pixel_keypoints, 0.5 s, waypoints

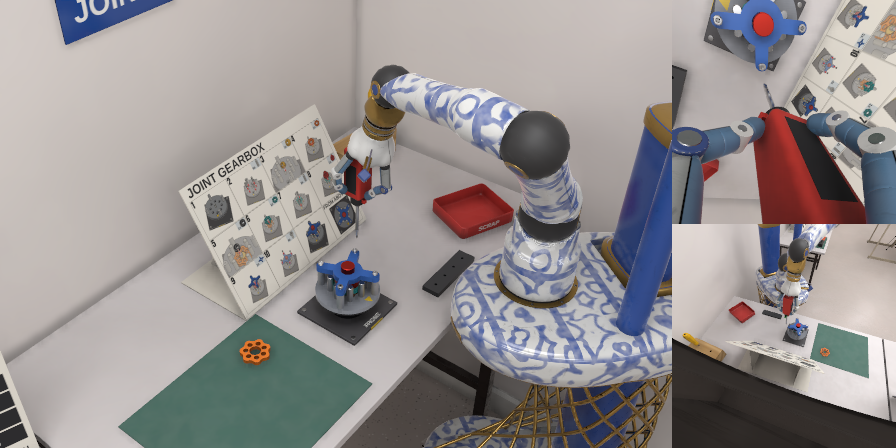R 44 -75 1530, -21 64 74, -72 -61 33, 41, tips 0 -26 145, 27 15 146, -24 14 146. Base. Camera 1148, 0 -78 -62

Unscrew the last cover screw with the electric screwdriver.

R546330565540404563522386557t500531483i460477472m538478473 B500500500
